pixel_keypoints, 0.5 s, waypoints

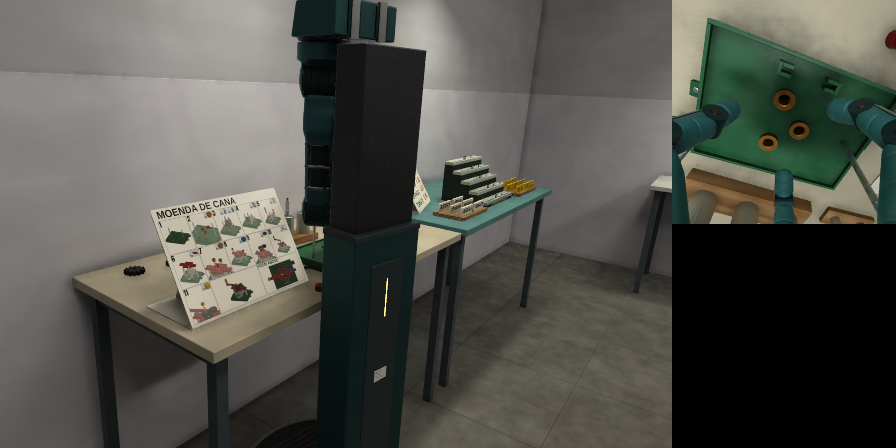R 29 4 1686, -4 96 27, -74 16 -65, 83, tips 0 -50 152, 43 25 152, -43 25 153. Base. Camera 576, 4 -96 -27

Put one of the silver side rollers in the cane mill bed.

R510410486520461489496467484t500500500i500500500m500500500 B500500500
